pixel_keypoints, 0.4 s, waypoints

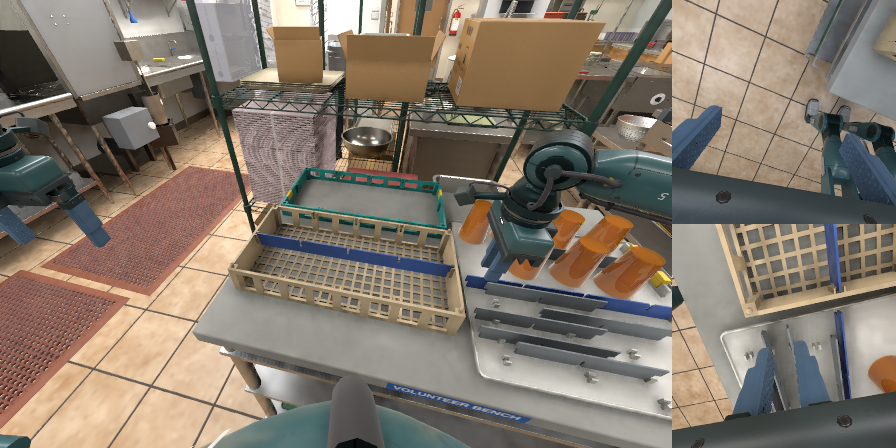R 274 78 454, 0 75 66, 22 -64 74, 20. L -414 18 386, 0 76 65, 100 3 -4, 110. Base. Head 3 40. Camera 520, 0 -76 -65

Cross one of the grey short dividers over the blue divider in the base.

R713561507680642505673612505 L158407500267519500185514500 B500500500
